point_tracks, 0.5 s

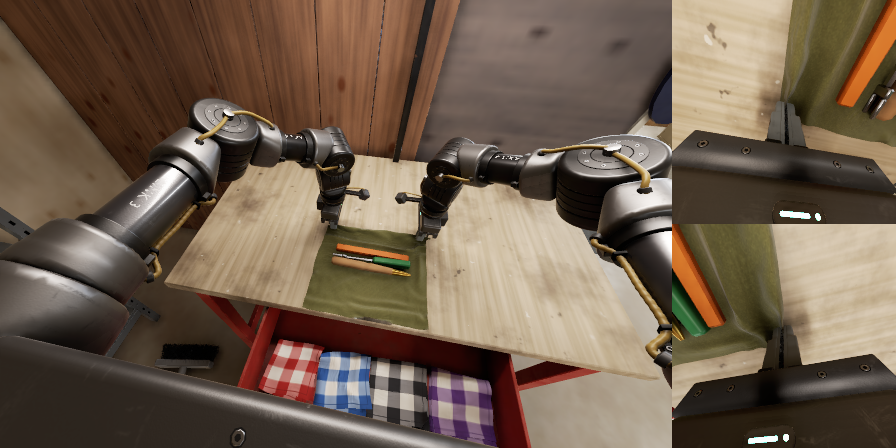R 252 35 765, 1 59 81, 18 -80 57, 2. L -7 0 796, 1 59 81, -20 79 -57, 2. Base. Camera 1457, 0 -64 -77
0: (430.6, 209.4, 0.667)
1: (419.0, 237.6, 0.758)
2: (418.9, 231.5, 0.771)
10: (332.2, 197.2, 0.699)
11: (332.1, 225.7, 0.790)
12: (333.5, 220.1, 0.803)
base: (0.000, 0.000, 0.000)

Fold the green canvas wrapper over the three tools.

0: (434.9, 213.7, 0.623)
1: (421.7, 238.5, 0.724)
2: (421.9, 230.5, 0.735)
10: (329.1, 200.2, 0.657)
11: (331.0, 225.0, 0.758)
12: (332.4, 219.2, 0.767)
